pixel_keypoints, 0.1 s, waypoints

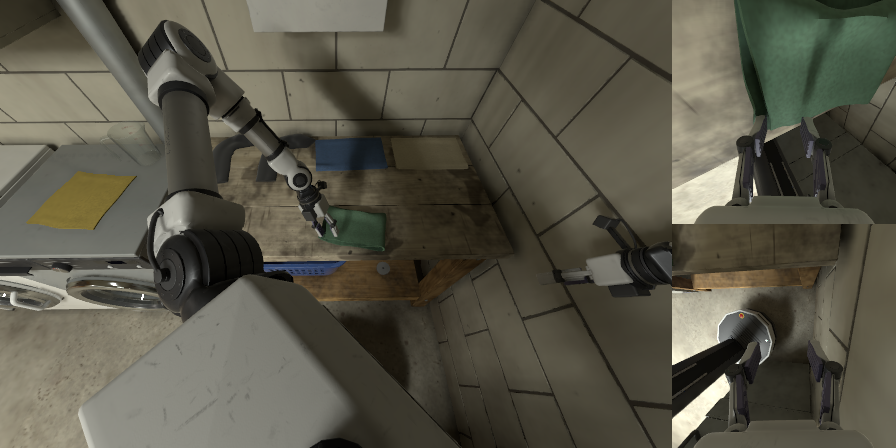R 503 125 525, -18 37 91, 98 6 17, 60. L -26 24 753, 36 71 61, 88 -4 -47, 43. Camera 1550, 0 -54 -84

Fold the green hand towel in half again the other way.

R789567500705581500732582500 L480464481504506481486507483
